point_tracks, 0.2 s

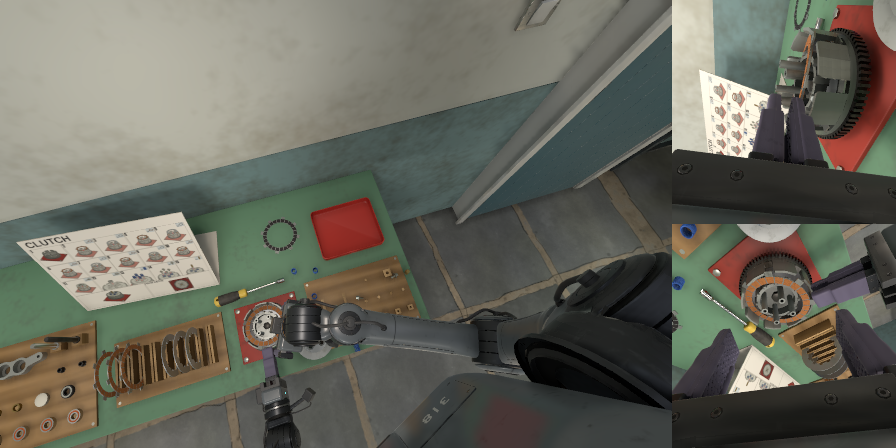R -128 261 750, -34 35 87, -10 91 -40, 94. L -185 356 836, -29 -80 53, 6 53 84, 8. Base. Head -39 69. Camera 1775, 0 -36 -93
0: (293.7, 326.1, 0.645)
1: (287.0, 305.2, 0.773)
2: (279.2, 353.8, 0.727)
10: (275.7, 400.6, 0.773)
11: (269.0, 353.2, 0.848)
12: (266.5, 351.4, 0.824)
base: (0.000, 0.000, 0.000)
head: (-0.689, 1.200)

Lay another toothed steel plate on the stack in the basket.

0: (293.7, 326.1, 0.645)
1: (287.0, 305.2, 0.773)
2: (279.1, 353.7, 0.727)
10: (275.4, 401.0, 0.768)
11: (268.6, 353.3, 0.843)
12: (266.0, 351.4, 0.818)
